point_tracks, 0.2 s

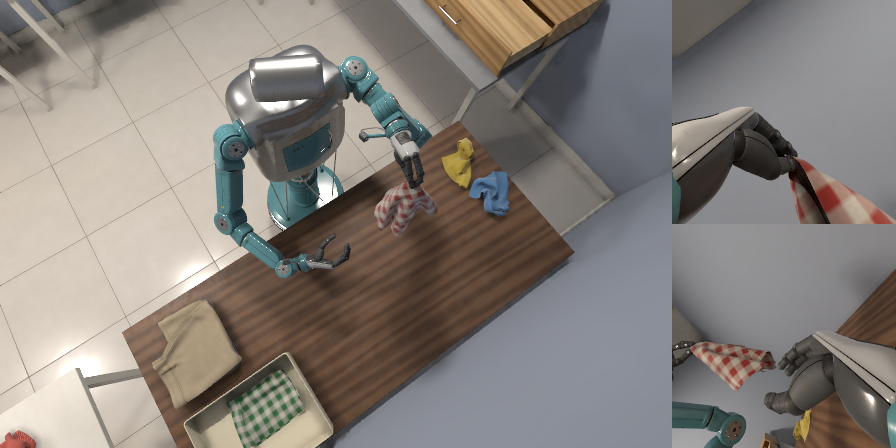R 11 63 1257, 54 -81 -20, 82 57 -10, 40, tips 15 20 124, 21 75 125, 4 75 125. L 208 -110 981, 30 89 35, -23 -29 93, 0, tips 14 -37 124, 22 -48 125, 4 -48 124. Base. Camera 1487, 0 -29 -96
0: (319.4, 268.8, 1.280)
1: (331.0, 236.3, 1.260)
2: (345.2, 246.3, 1.253)
3: (0.015, 0.020, 0.124)
4: (0.021, 0.075, 0.125)
5: (0.004, 0.075, 0.125)
10: (401.7, 138.7, 0.940)
11: (410.7, 181.3, 0.991)
12: (413.8, 182.6, 0.972)
13: (0.014, -0.037, 0.124)
14: (0.022, -0.048, 0.125)
15: (0.004, -0.048, 0.124)
base: (0.000, 0.000, 0.000)

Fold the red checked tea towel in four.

0: (326.2, 262.0, 1.293)
1: (341.8, 232.0, 1.268)
2: (353.3, 242.3, 1.260)
3: (0.015, 0.025, 0.123)
4: (0.021, 0.071, 0.125)
5: (0.004, 0.073, 0.124)
10: (401.7, 138.6, 0.940)
11: (410.7, 181.2, 0.990)
12: (413.8, 182.5, 0.972)
13: (0.018, -0.065, 0.112)
14: (0.019, -0.031, 0.116)
15: (0.005, -0.041, 0.120)
